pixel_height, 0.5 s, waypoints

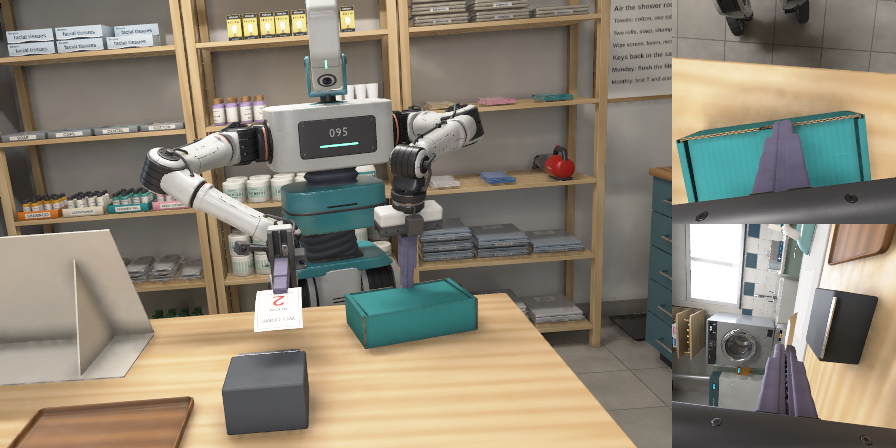R -120 349 992, 5 10 -99, 0 99 10, 0. L 117 422 1214, -4 98 17, 97 0 24, 0. Base. Camera 497, -2 23 97, 100 7 0

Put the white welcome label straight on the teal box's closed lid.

R354271131500486500499 L431263130455501515504 B500500500
